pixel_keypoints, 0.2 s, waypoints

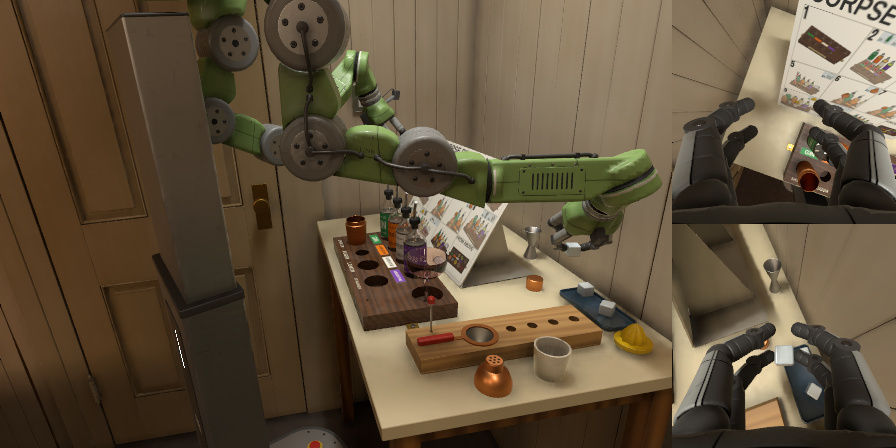R 486 29 892, 18 40 90, 98 -2 -18, 16, tips 19 -16 146, 18 16 146, -18 19 147, -18 -19 147. L 164 -226 1270, 44 74 50, 47 29 -84, 65, tips 18 40 147, 18 -41 147, -18 -40 147, -18 40 147. Base. Camera 529, -7 -93 -36

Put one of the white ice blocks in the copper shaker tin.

R739437506707481505729479506t500500500i500501500m500496499r500504500 L539330500562386503548380497i500500500m500500500r500500500
